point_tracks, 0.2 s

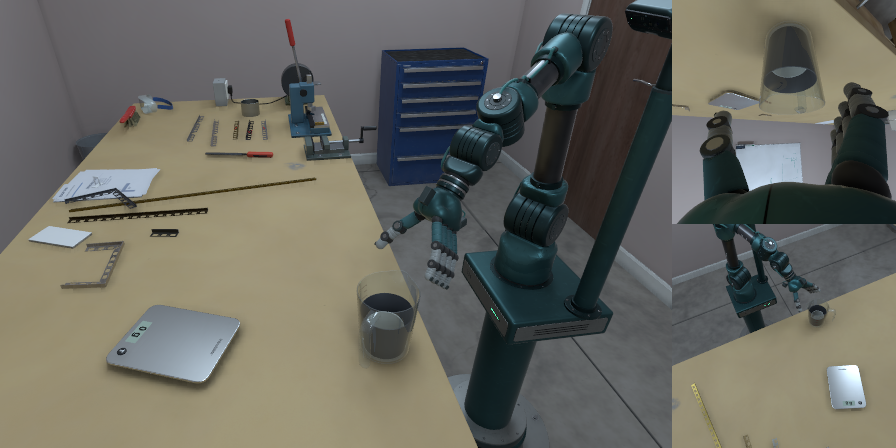R 143 66 840, -51 86 3, 63 39 -67, 126, tips 0 -76 144, 35 74 147, 12 74 146, -12 74 147, -35 74 147. Camera 681, -1 -85 -53
0: (440.5, 204.0, 0.837)
1: (382.4, 241.3, 0.890)
2: (438.2, 275.0, 0.791)
3: (0.000, -0.076, 0.144)
4: (0.035, 0.074, 0.147)
5: (0.012, 0.074, 0.146)
6: (-0.012, 0.074, 0.147)
7: (-0.035, 0.074, 0.147)

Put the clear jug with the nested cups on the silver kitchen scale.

0: (446.9, 213.2, 0.859)
1: (385.9, 246.7, 0.896)
2: (443.1, 280.1, 0.800)
6: (-0.012, 0.074, 0.146)
